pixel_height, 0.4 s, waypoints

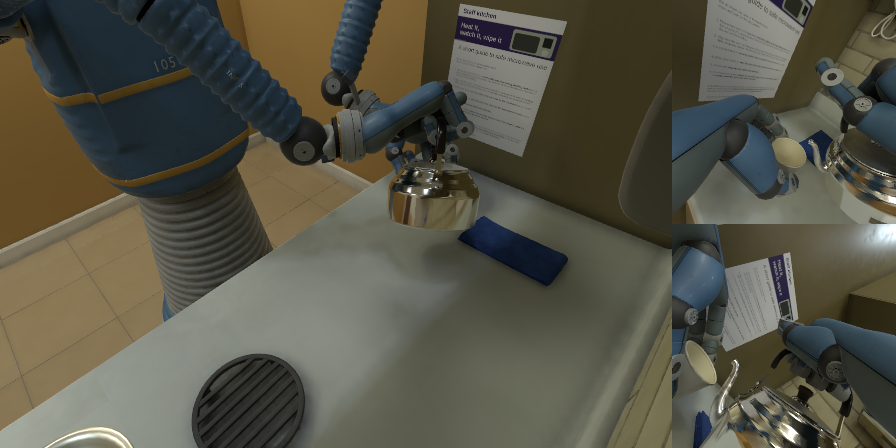R 233 376 609, 83 51 -23, 55 -69 47, 0, tips 90 159 124, 40 74 91, 9 70 86, -22 66 75. L 181 504 713, 20 59 -78, -97 0 -25, 54, tips 26 -32 198, 42 -112 200, 11 -112 200, -19 -65 104. Camera 563, -4 66 75, 100 6 0

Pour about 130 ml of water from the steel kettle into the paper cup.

R474152185496500504500t500500500i500502499m500502499r499502499 L428179059500500500497t500498500i500500500m500502500r500500500
